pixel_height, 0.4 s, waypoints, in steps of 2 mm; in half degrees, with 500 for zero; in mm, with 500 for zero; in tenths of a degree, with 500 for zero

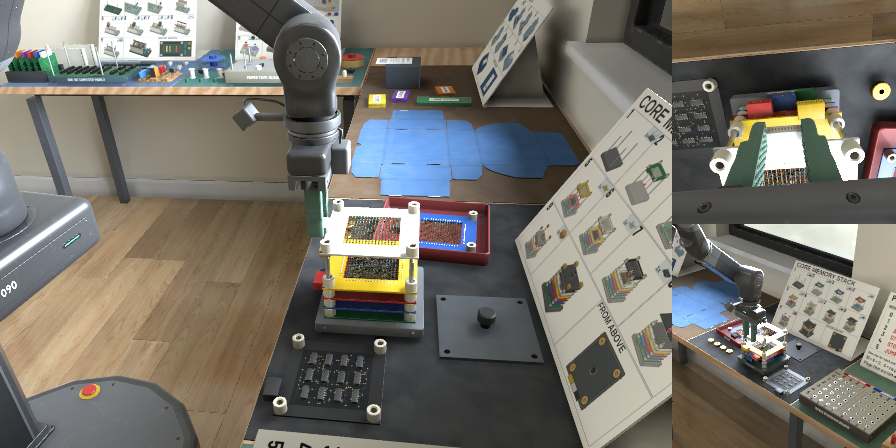R -39 362 632, -1 100 0, 14 0 99, 27. Base. Camera 1241, -2 50 86, 100 4 0

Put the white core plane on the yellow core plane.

R319230431500500500473 B500500500
